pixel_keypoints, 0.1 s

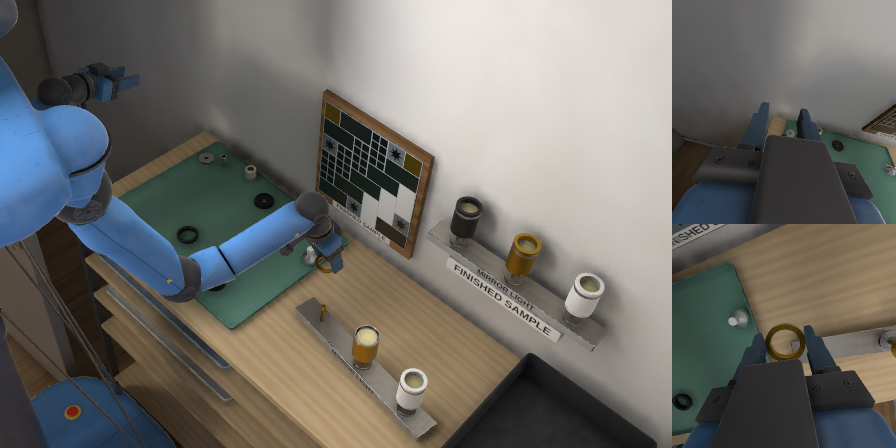R -17 83 1890, 16 52 84, 63 60 -49, 56. L -518 -367 1951, 53 -32 79, 81 47 -35, 42. Base. Camera 1573, 8 -68 -73

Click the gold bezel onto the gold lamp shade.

R493531477493556477510583479 L255292500
